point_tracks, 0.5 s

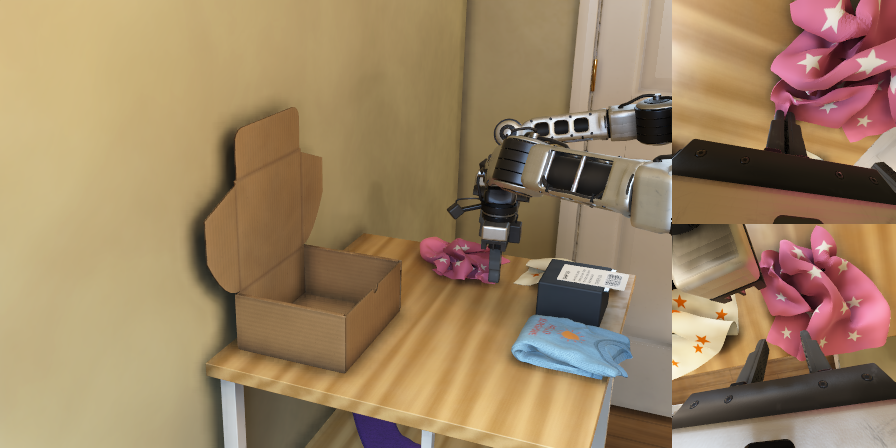R 336 19 1696, -14 99 4, -91 -14 40, 45. L 314 101 1600, 0 94 34, 31 -32 90, 2. Base. Camera 652, 0 -94 -34
0: (503.2, 175.6, 1.691)
1: (510.3, 234.5, 1.683)
2: (479.8, 230.0, 1.709)
10: (497.4, 217.0, 1.559)
11: (494.1, 272.0, 1.610)
12: (492.6, 276.3, 1.590)
base: (0.000, 0.000, 0.000)

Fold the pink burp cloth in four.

0: (501.2, 179.5, 1.679)
1: (508.3, 238.2, 1.685)
2: (480.6, 234.1, 1.709)
10: (495.4, 209.8, 1.537)
11: (492.3, 265.4, 1.589)
12: (490.9, 269.5, 1.570)
